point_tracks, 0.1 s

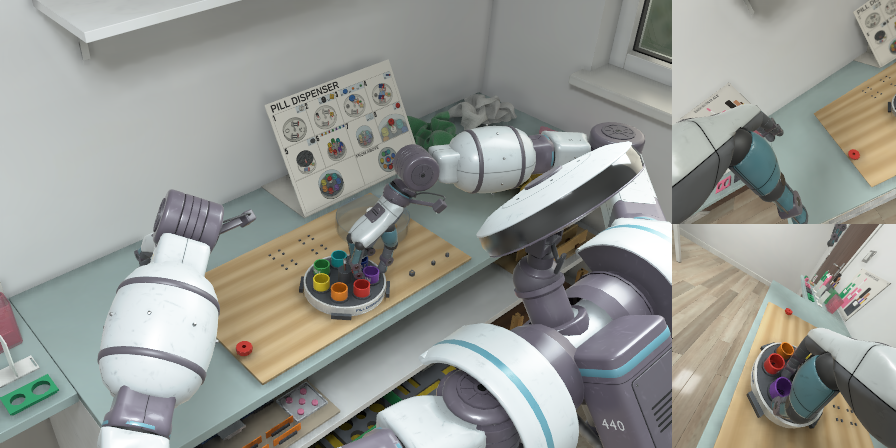R 76 102 1685, 0 80 60, -89 27 -36, 20, tips 22 29 153, 23 84 155, 9 56 79. L -267 117 1289, 0 80 59, 65 45 -61, 119, tips 22 14 152, 30 -130 154, 6 -130 154. Base. Camera 1147, 0 -80 -59
0: (370.9, 225.5, 1.614)
1: (377.4, 266.3, 1.693)
2: (361.5, 271.6, 1.678)
3: (0.022, 0.029, 0.153)
4: (0.023, 0.084, 0.155)
5: (0.009, 0.056, 0.079)
10: (167.8, 236.0, 1.218)
11: (199.4, 313.9, 1.247)
12: (156.4, 272.3, 1.332)
13: (0.022, 0.014, 0.152)
14: (0.030, -0.130, 0.154)
15: (0.006, -0.130, 0.154)
base: (0.000, 0.000, 0.000)

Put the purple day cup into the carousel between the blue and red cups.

0: (370.9, 225.5, 1.614)
1: (378.2, 266.0, 1.693)
2: (360.7, 271.9, 1.677)
3: (0.022, 0.026, 0.153)
4: (0.023, 0.086, 0.155)
5: (0.009, 0.056, 0.078)
